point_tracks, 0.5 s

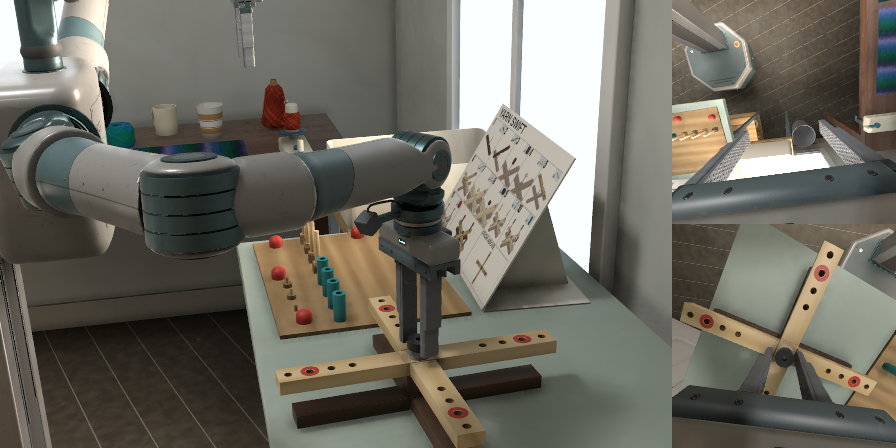R 114 161 1216, 4 94 35, -47 -29 83, 42. L -206 -384 2020, 4 94 34, -19 -33 93, 128. Base. Camera 673, -4 -94 -34
0: (417.1, 259.1, 1.174)
1: (430.2, 348.3, 1.190)
2: (405.6, 330.4, 1.241)
10: (241.4, 2.4, 1.979)
11: (242.5, 51.1, 2.089)
12: (248.3, 61.1, 1.952)
base: (0.000, 0.000, 0.000)

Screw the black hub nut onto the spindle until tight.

0: (417.7, 258.8, 1.174)
1: (426.7, 344.7, 1.199)
2: (409.7, 333.2, 1.232)
10: (241.3, 2.4, 1.979)
11: (242.5, 51.1, 2.089)
12: (248.3, 61.1, 1.952)
